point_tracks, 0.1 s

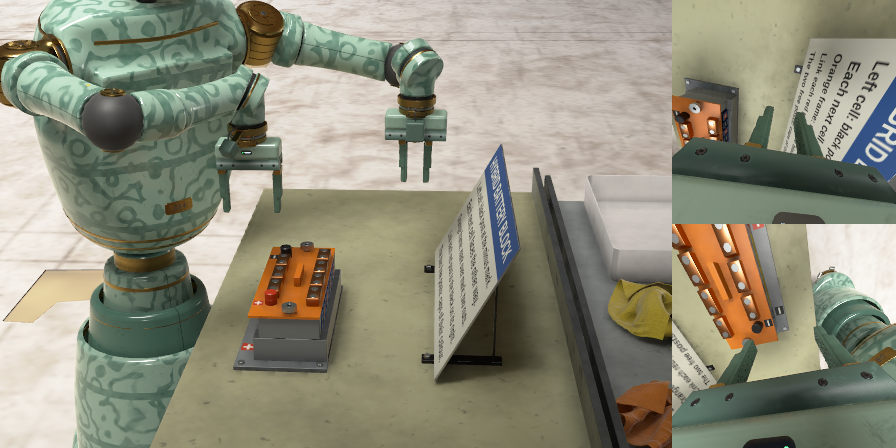R -150 -34 1885, 3 92 38, -100 -1 9, 80. L 147 -92 1958, 1 93 38, 99 4 -11, 30. Base. Camera 875, -2 -93 -38
0: (247.3, 139.8, 1.839)
1: (279.0, 204.0, 1.880)
2: (223.5, 203.6, 1.889)
10: (415.4, 111.4, 1.912)
11: (427.4, 174.1, 1.955)
12: (400.7, 173.3, 1.960)
base: (0.000, 0.000, 0.000)

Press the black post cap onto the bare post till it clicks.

0: (228.5, 128.9, 1.833)
1: (259.8, 193.9, 1.874)
2: (204.2, 192.8, 1.883)
10: (415.4, 111.4, 1.912)
11: (427.5, 174.1, 1.955)
12: (400.8, 173.3, 1.960)
